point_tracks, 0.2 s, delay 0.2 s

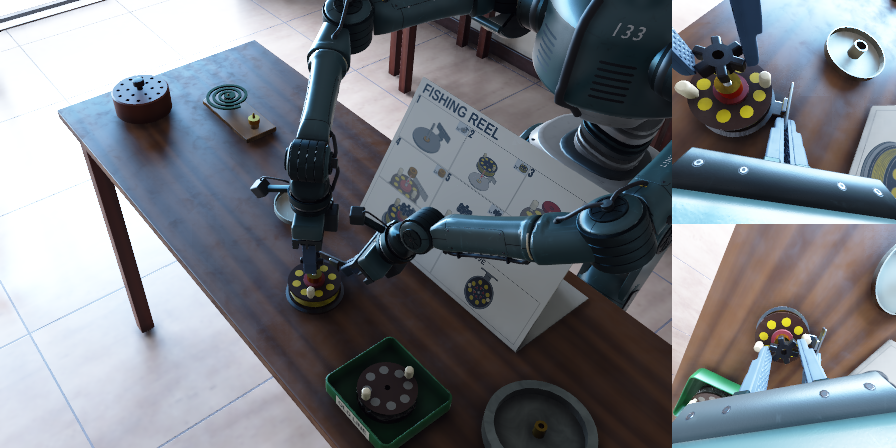R -42 56 1188, -1 72 69, 8 -69 72, 37. L 26 79 1262, -54 33 77, 52 -58 62, 3. Base. Camera 949, 0 -72 -69
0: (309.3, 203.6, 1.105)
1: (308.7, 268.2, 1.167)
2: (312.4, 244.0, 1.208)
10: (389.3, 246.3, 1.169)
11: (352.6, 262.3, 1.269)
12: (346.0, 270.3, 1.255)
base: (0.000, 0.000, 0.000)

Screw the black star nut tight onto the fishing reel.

0: (312.0, 209.8, 1.109)
1: (311.6, 271.7, 1.174)
2: (314.5, 251.6, 1.208)
10: (389.3, 246.4, 1.169)
11: (352.2, 262.8, 1.268)
12: (346.5, 269.8, 1.256)
